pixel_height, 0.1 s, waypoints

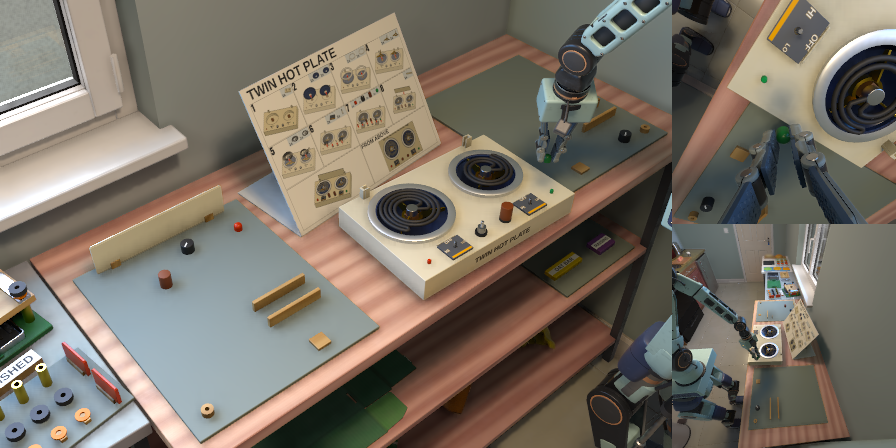R 415 963 1288, 0 96 26, -100 -1 2, 16. Base. Camera 1085, -1 67 75, 100 1 0

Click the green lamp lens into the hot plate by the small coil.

R556169117500508500484 B500500500
